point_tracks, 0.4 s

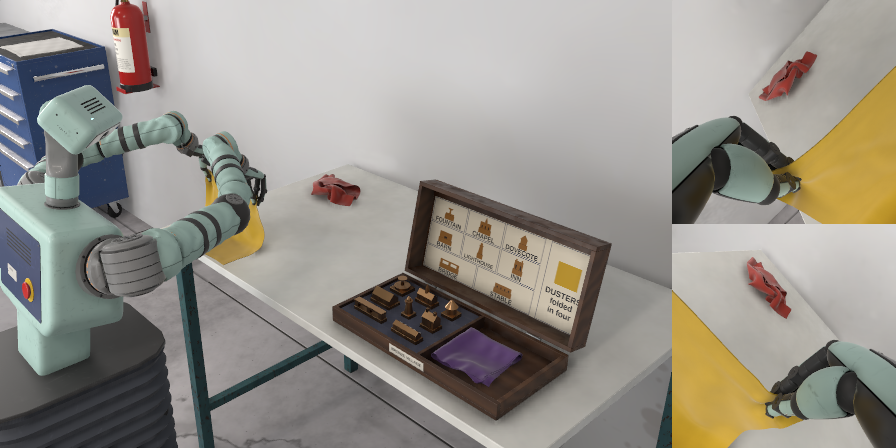R -217 -63 2017, 3 90 44, 75 -31 58, 0, tips 12 38 105, 19 42 105, 4 42 107. L -361 -131 2168, 4 90 44, -76 31 -58, 0, tips 11 -39 103, 19 -44 106, 4 -42 107. Base. Camera 953, -3 -90 -43
0: (250.3, 157.7, 1.964)
1: (250.9, 200.5, 2.011)
2: (257.0, 198.4, 2.023)
3: (0.012, 0.038, 0.105)
4: (0.019, 0.042, 0.105)
5: (0.004, 0.042, 0.107)
10: (205.2, 138.0, 2.115)
11: (206.9, 178.4, 2.162)
12: (212.8, 176.5, 2.174)
13: (0.011, -0.039, 0.103)
14: (0.019, -0.044, 0.106)
15: (0.004, -0.042, 0.107)
base: (0.000, 0.000, 0.000)

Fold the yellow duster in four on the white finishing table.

0: (254.7, 166.6, 1.984)
1: (257.8, 208.1, 2.036)
2: (263.7, 205.4, 2.047)
3: (0.016, 0.068, 0.090)
4: (0.015, 0.022, 0.095)
5: (0.004, 0.030, 0.099)
10: (209.4, 146.3, 2.136)
11: (213.3, 185.5, 2.188)
12: (219.0, 183.2, 2.198)
13: (0.016, -0.063, 0.091)
14: (0.015, -0.023, 0.096)
15: (0.004, -0.029, 0.100)
